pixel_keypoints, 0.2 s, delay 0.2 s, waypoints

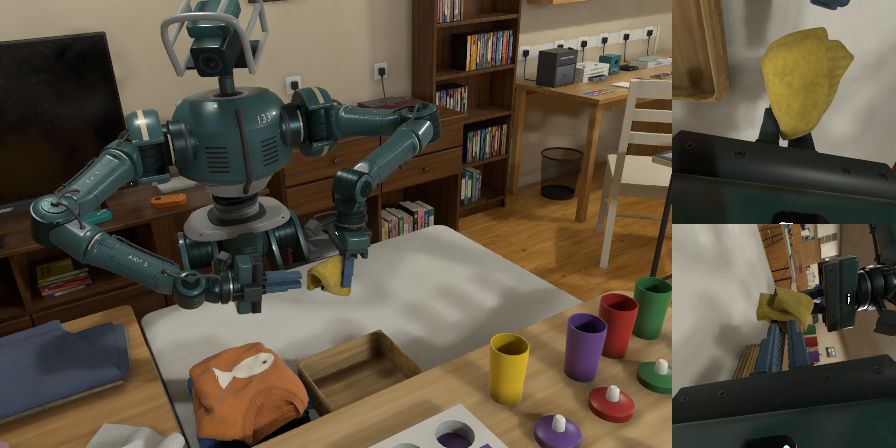R -83 114 1145, 95 -6 32, 7 -92 -38, 10. L 18 116 1174, -7 92 38, -32 -38 87, 10. Base. Camera 1496, -6 -90 -42

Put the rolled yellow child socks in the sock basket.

R394587502452590503453567501 L515505481508581480512589484 B500500500
